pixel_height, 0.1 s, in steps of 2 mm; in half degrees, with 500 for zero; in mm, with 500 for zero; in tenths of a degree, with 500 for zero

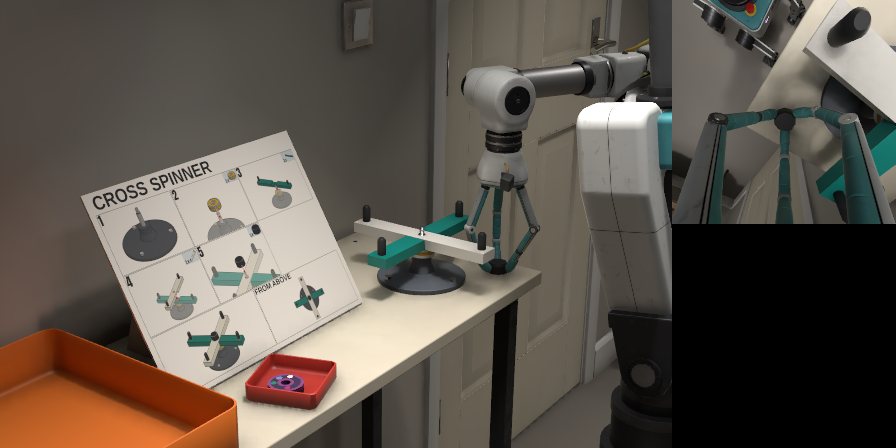R 270 659 1671, 0 100 0, -83 0 55, 27, tips 0 -18 199, 18 11 199, -18 11 199. Base. Camera 1476, 0 33 94, 100 1 0

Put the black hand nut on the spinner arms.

R499242427500490500485t500513496i485491495m515489494 B500500500
